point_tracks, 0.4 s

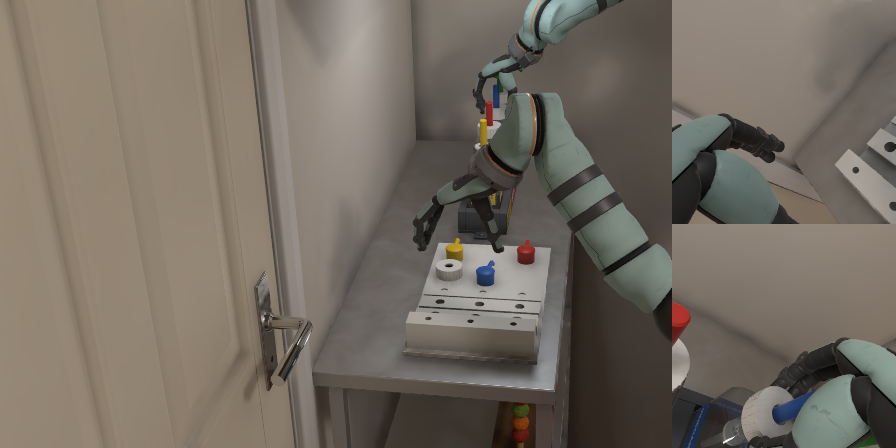R 299 -215 1939, 7 90 43, -80 -21 57, 35, tips 12 15 104, 20 63 105, 5 64 105. L 165 25 1376, 7 90 43, 95 7 -31, 81, tips 13 10 103, 18 -89 104, 3 -89 105. Base. Camera 828, -7 -90 -44
0: (494.8, 45.3, 1.887)
1: (508.2, 110.0, 1.923)
2: (482.1, 105.6, 1.955)
3: (0.012, 0.015, 0.104)
4: (0.020, 0.063, 0.105)
5: (0.005, 0.064, 0.105)
10: (457.4, 158.3, 1.324)
11: (497.3, 245.1, 1.360)
12: (422.5, 239.2, 1.392)
13: (0.013, 0.010, 0.103)
14: (0.018, -0.089, 0.104)
15: (0.003, -0.089, 0.105)
base: (0.000, 0.000, 0.000)

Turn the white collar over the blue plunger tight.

0: (494.6, 45.8, 1.887)
1: (501.3, 111.1, 1.923)
2: (488.7, 105.2, 1.956)
3: (0.014, 0.030, 0.101)
4: (0.019, 0.055, 0.104)
5: (0.005, 0.056, 0.103)
